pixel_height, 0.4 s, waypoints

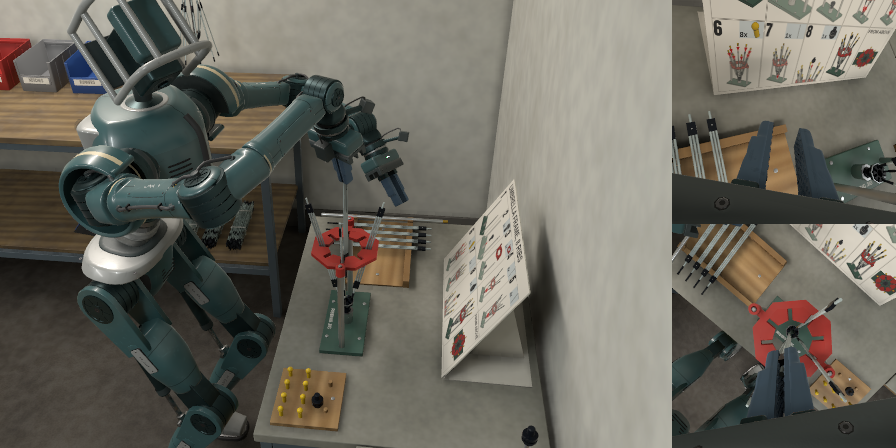R 5 742 1219, 18 97 18, 72 -1 -70, 4. L 141 940 1430, 45 73 -51, -55 -22 -80, 21. Base. Camera 1149, -1 58 82, 100 2 0

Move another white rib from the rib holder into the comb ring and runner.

R345187374501454500496 L407221114532460524500 B500500500
